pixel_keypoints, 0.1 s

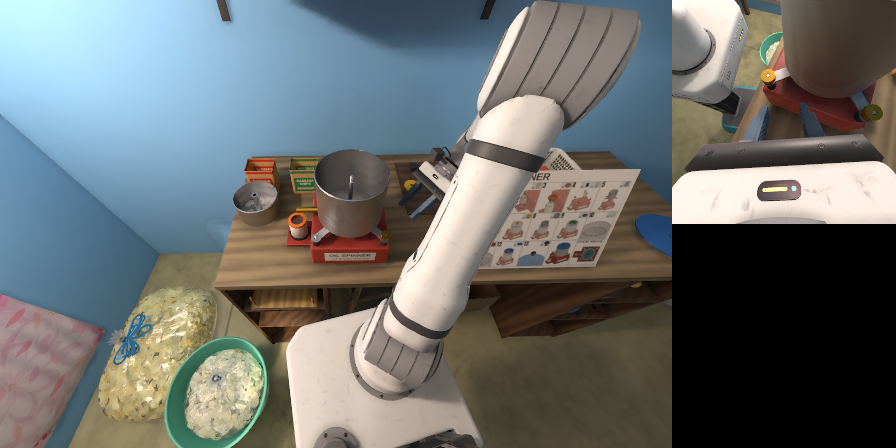R 202 -43 672, -61 69 40, -45 -71 54, 43. Base. Camera 689, 0 -60 -80

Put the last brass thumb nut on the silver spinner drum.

R605414537584478530569458524
